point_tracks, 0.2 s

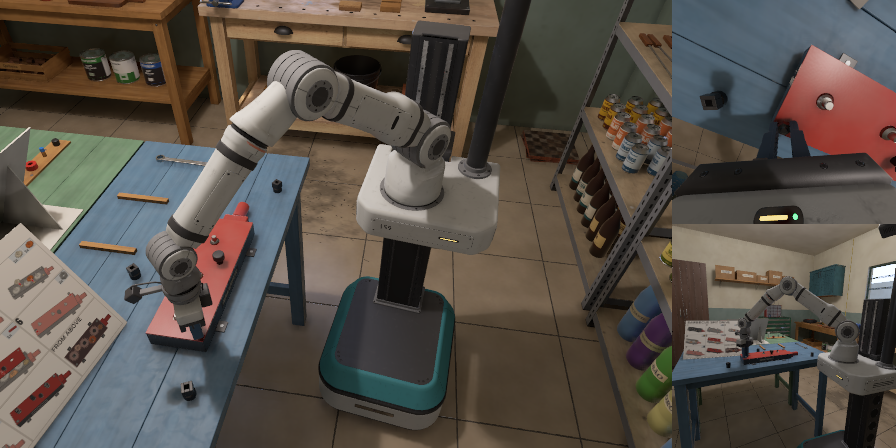R -289 217 991, -1 73 69, -37 -64 67, 16. Base. Camera 898, 1 -73 -68
0: (183.2, 291.3, 0.908)
1: (196.9, 334.6, 0.979)
2: (193.9, 320.9, 1.003)
base: (0.000, 0.000, 0.000)

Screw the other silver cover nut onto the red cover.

0: (182.7, 291.8, 0.909)
1: (192.9, 333.8, 0.982)
2: (197.0, 322.8, 1.001)
